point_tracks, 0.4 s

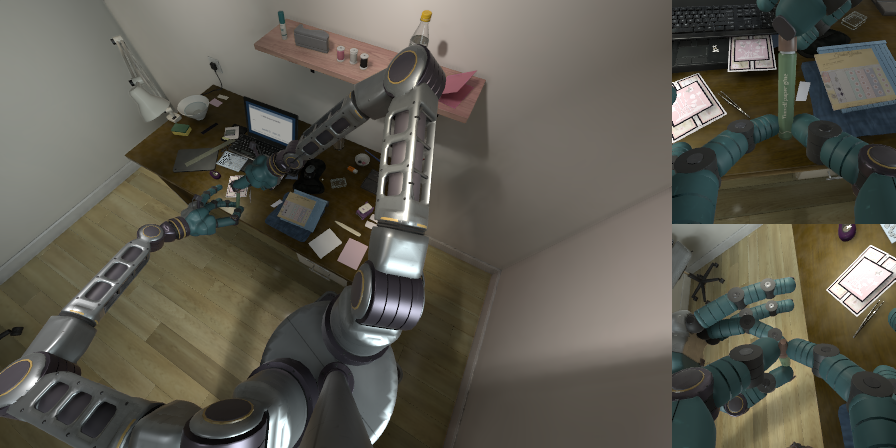R -408 -162 1069, -78 23 59, 49 -37 79, 5, tips 0 -19 231, 37 122 233, 0 14 234, -37 122 234. L -457 -75 1131, 53 -36 77, 80 51 -32, 9, tips 0 22 231, 37 -124 232, 0 -15 234, -37 -124 232. Camera 1115, 0 -46 -89
0: (256.5, 176.0, 0.999)
1: (237.7, 186.1, 1.060)
2: (242.3, 184.6, 1.079)
3: (0.000, -0.019, 0.231)
4: (0.037, 0.122, 0.233)
5: (0.000, 0.014, 0.234)
6: (-0.037, 0.122, 0.234)
10: (210.1, 215.3, 1.039)
11: (236.5, 208.0, 1.126)
12: (232.3, 205.0, 1.135)
13: (0.000, 0.022, 0.231)
14: (0.037, -0.124, 0.232)
15: (0.000, -0.015, 0.234)
16: (-0.037, -0.124, 0.232)

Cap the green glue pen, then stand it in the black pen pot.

0: (254.6, 177.4, 0.993)
1: (237.9, 186.9, 1.063)
2: (241.6, 185.3, 1.077)
3: (0.000, 0.003, 0.221)
4: (0.037, 0.124, 0.232)
5: (0.000, -0.017, 0.218)
6: (-0.037, 0.124, 0.233)
10: (210.1, 215.2, 1.038)
11: (235.9, 207.4, 1.127)
12: (232.9, 205.2, 1.133)
13: (0.000, -0.005, 0.218)
15: (0.000, 0.025, 0.211)
